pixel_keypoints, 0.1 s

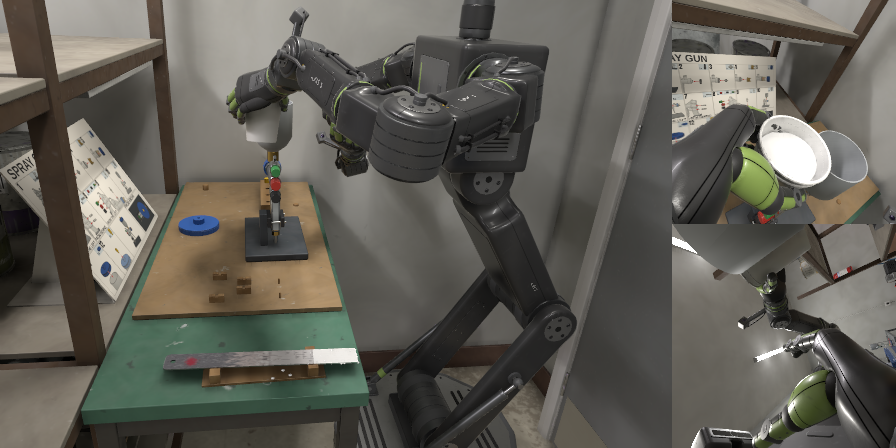R 39 -264 1081, 29 -73 -61, -49 43 -75, 96, tips 15 -12 123, 23 105 124, 6 107 125, -10 40 66, -21 39 59. L -145 -241 1003, 6 23 97, 100 6 -7, 67, tips 14 -9 124, 20 -92 126, 4 -91 125, -12 -90 122, -27 -87 109. Base. Camera 534, 4 -92 -40

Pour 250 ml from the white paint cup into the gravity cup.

R501386500529310500504329500t500500500i500499500m499501500r500500500l499500500 L418258508446317504412314503t503466493i500515500m500514499r500504500l500501500 B500500500
